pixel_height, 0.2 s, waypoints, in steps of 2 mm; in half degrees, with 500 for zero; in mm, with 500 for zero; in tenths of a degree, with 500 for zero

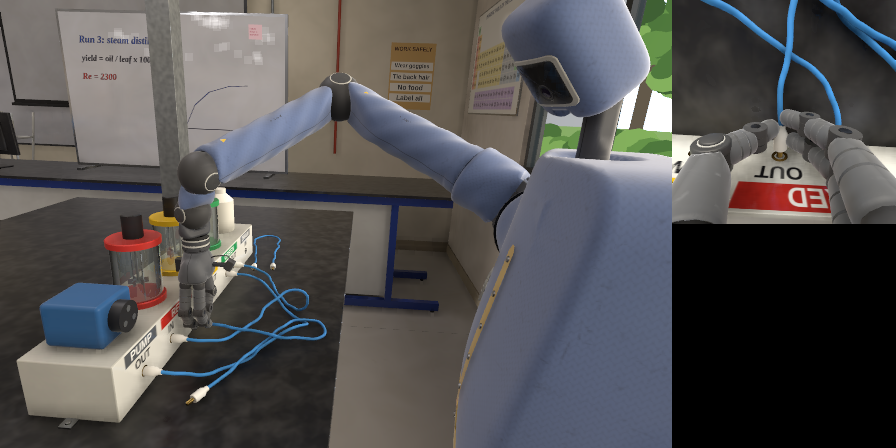R -301 492 834, 1 100 0, -7 0 -100, 4, tips 0 -17 176, 15 5 177, -15 13 177. Base. Camera 1446, 1 28 96, 100 -4 0

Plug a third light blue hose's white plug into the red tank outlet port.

R195317478500500500496t500515494i500489495m500488495 B500500500
